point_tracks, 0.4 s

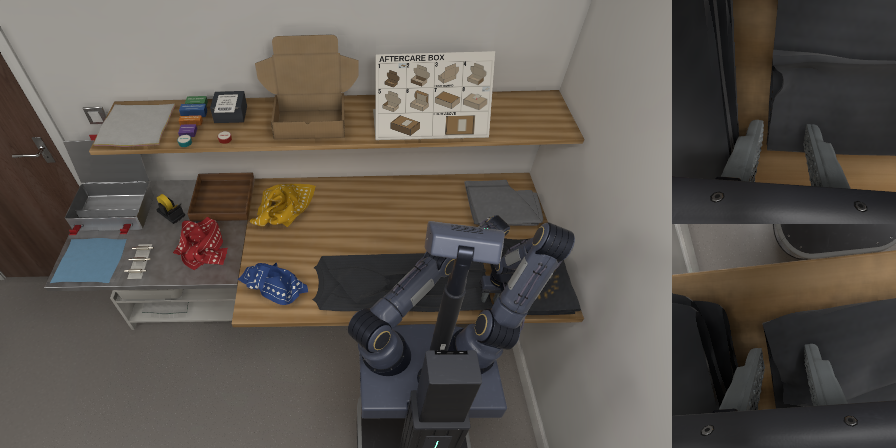R 585 285 1879, -4 66 75, -100 -4 -2, 34. L 590 131 2012, -3 53 85, -100 -3 -1, 35. Base. Camera 2449, -3 -66 -75
0: (497.7, 279.8, 1.788)
1: (495.7, 298.1, 1.879)
2: (481.6, 297.6, 1.878)
10: (488.3, 240.2, 1.910)
11: (473.0, 254.8, 2.012)
12: (486.4, 255.2, 2.012)
base: (0.000, 0.000, 0.000)

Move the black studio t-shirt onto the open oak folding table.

0: (497.0, 281.9, 1.798)
1: (495.0, 300.0, 1.889)
2: (481.0, 299.5, 1.888)
10: (487.1, 242.7, 1.923)
11: (471.9, 257.0, 2.024)
12: (485.2, 257.5, 2.025)
